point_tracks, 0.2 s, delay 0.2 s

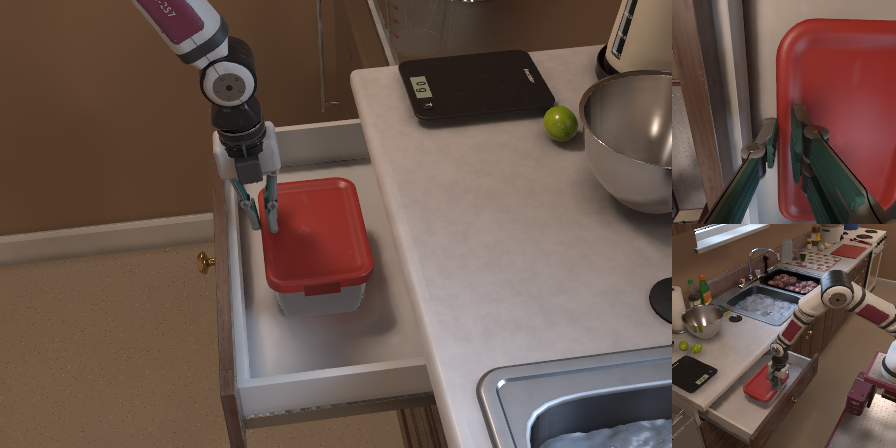R -106 -11 1232, 12 73 67, 98 -18 2, 11. Camera 1667, -4 -75 -67
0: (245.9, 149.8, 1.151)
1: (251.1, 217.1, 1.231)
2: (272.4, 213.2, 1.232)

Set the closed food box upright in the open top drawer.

0: (245.3, 149.3, 1.151)
1: (245.8, 217.9, 1.231)
2: (277.4, 212.1, 1.232)
